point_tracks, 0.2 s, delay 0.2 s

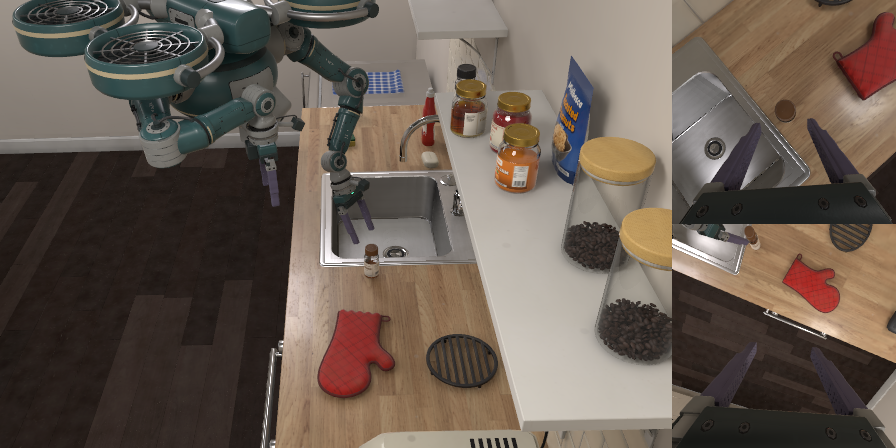R -150 -78 1613, 5 80 60, 30 56 -77, 80. L 78 26 2014, 37 87 33, -58 49 -65, 68. Camera 1343, -3 -81 -59
0: (263.7, 144.1, 1.541)
1: (264.9, 178.2, 1.652)
2: (274.8, 200.8, 1.575)
10: (346.9, 195.2, 1.974)
11: (353.4, 239.7, 1.986)
12: (370.3, 224.4, 2.043)

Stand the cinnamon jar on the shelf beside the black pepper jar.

0: (263.9, 146.6, 1.545)
1: (265.1, 180.4, 1.656)
2: (275.0, 203.1, 1.578)
10: (346.9, 197.2, 1.978)
11: (353.4, 241.6, 1.990)
12: (370.2, 226.3, 2.047)
